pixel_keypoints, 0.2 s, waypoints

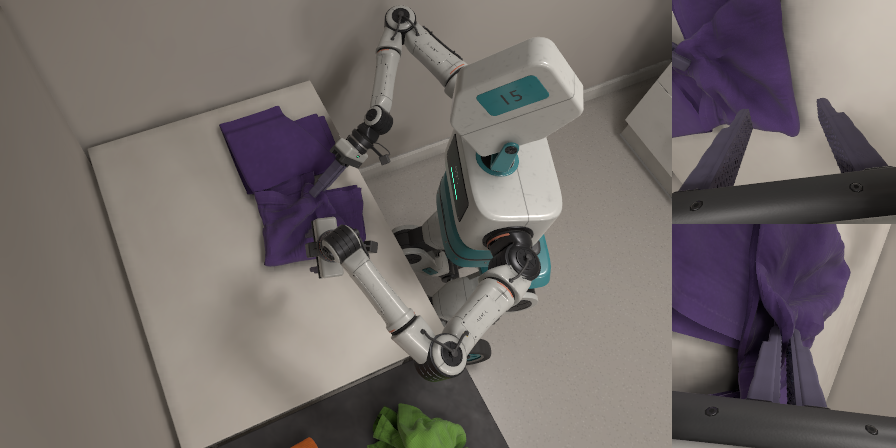R -55 -87 1611, -65 72 23, -38 -5 -92, 7. L -55 68 1423, -25 11 96, 14 99 -8, 71. Base. Camera 2243, 6 -46 -89

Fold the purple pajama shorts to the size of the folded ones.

R507403500481452497478451502 L488535500479568500474513500 B500500500
